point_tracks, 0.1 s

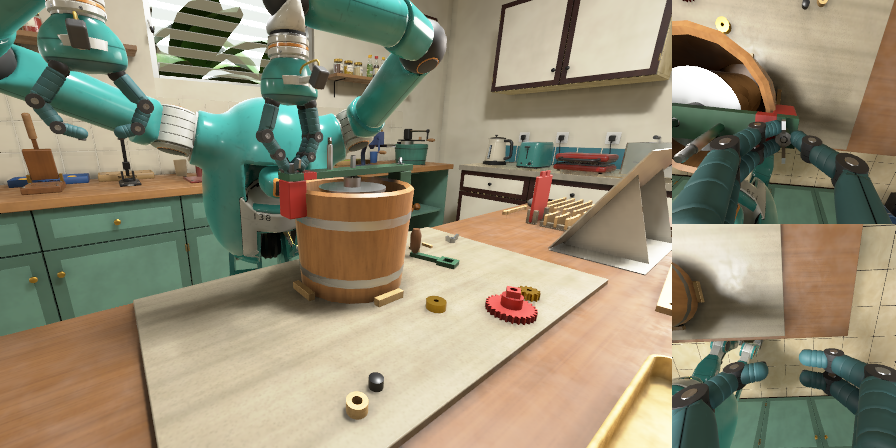R -326 -117 439, -1 96 29, -81 16 -56, 29, tips 0 -24 129, 12 22 131, -12 23 131. L -71 -100 505, -1 96 27, -78 17 -61, 8, tips 0 15 145, 12 -9 146, -12 -11 147. Base. Camera 296, 0 -96 -28
0: (82.7, 42.3, 0.404)
1: (122.5, 138.8, 0.453)
2: (79.1, 139.0, 0.425)
3: (0.000, -0.024, 0.129)
4: (0.012, 0.022, 0.131)
5: (-0.012, 0.023, 0.131)
10: (288.4, 79.4, 0.472)
11: (283.4, 161.0, 0.497)
12: (298.3, 160.1, 0.514)
13: (0.000, 0.015, 0.145)
14: (0.012, -0.009, 0.146)
15: (-0.012, -0.011, 0.147)
base: (0.000, 0.000, 0.000)

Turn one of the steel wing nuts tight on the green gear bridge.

0: (82.9, 42.5, 0.404)
1: (122.6, 138.9, 0.453)
2: (79.2, 139.2, 0.425)
3: (0.000, -0.024, 0.130)
5: (-0.012, 0.023, 0.130)
10: (288.4, 79.4, 0.472)
11: (284.7, 160.6, 0.503)
12: (297.2, 160.5, 0.507)
13: (0.000, -0.001, 0.138)
14: (0.012, 0.002, 0.141)
15: (-0.012, 0.001, 0.142)
